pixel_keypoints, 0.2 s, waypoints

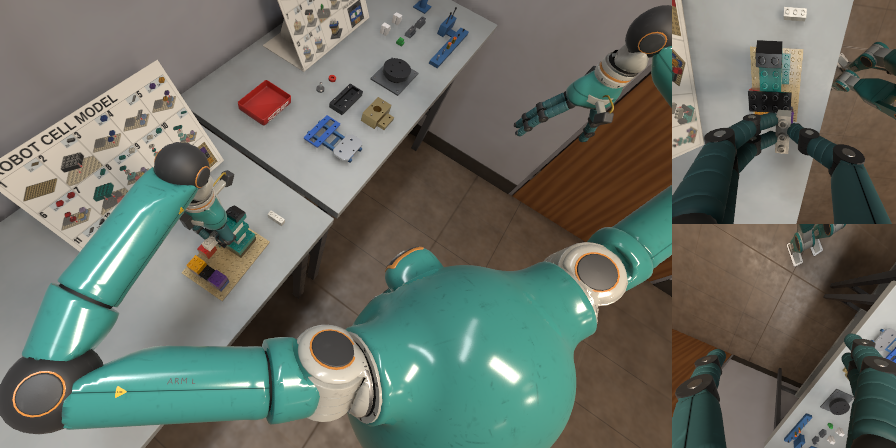R 474 -202 756, -12 43 90, -99 -13 -7, 126, tips 0 -75 146, 12 74 147, -12 74 147. L -247 21 706, -12 43 89, 84 53 -14, 9, tips 0 12 144, 12 -14 146, -12 -14 146. Base. Camera 875, 12 -43 -89

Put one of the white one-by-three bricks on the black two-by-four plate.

R758297500 L367477518383521516376513514t500472483i500525487m500526487 B500500500
